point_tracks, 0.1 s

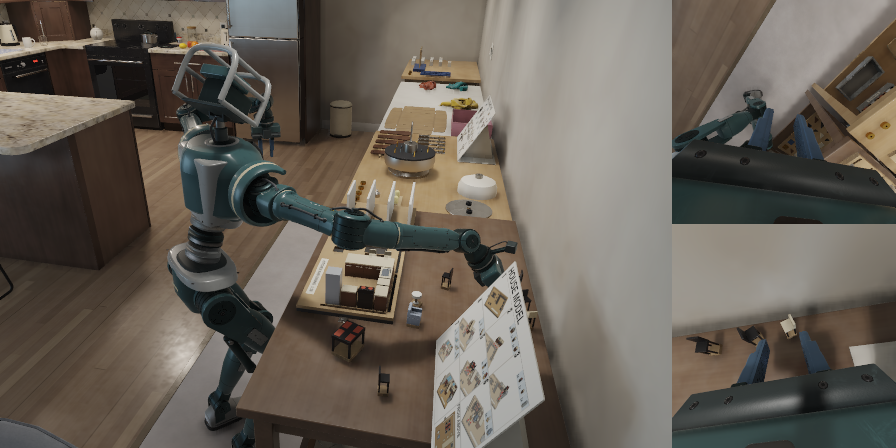R 468 186 1308, 69 69 24, -14 45 -88, 43. L -279 -281 1999, -3 89 46, 96 -10 25, 30. Base. Camera 855, 1 -89 -46
0: (485.2, 263.4, 1.279)
1: (511.2, 287.1, 1.336)
2: (515.4, 301.0, 1.280)
10: (264.4, 123.8, 1.944)
11: (271.7, 152.6, 2.005)
12: (259.3, 153.4, 1.993)
base: (0.000, 0.000, 0.000)

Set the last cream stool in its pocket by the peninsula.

0: (487.9, 266.9, 1.279)
1: (513.7, 290.4, 1.336)
2: (518.1, 304.5, 1.280)
10: (264.4, 123.8, 1.943)
11: (271.7, 152.6, 2.005)
12: (259.3, 153.4, 1.993)
